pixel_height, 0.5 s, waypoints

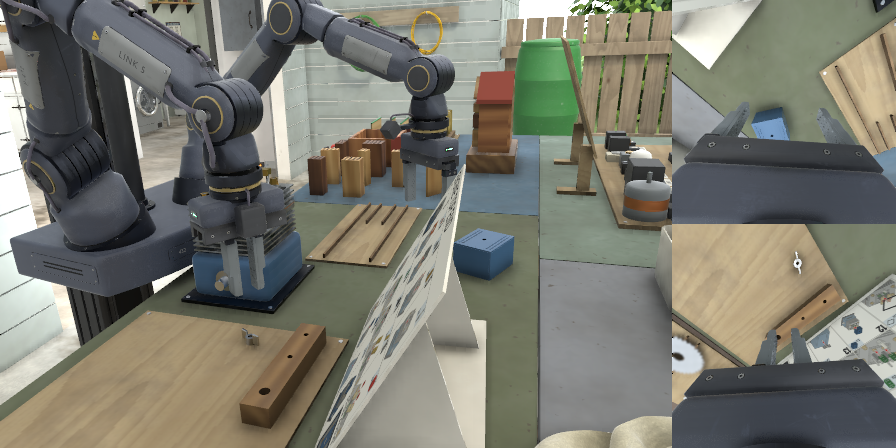R -133 309 648, 0 100 0, 82 0 57, 20. L 154 311 959, 0 100 0, -48 0 88, 98. Base. Camera 462, -2 34 94, 100 5 0

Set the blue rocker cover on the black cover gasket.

R245281153500500500500 L484220091500463500500 B500500500
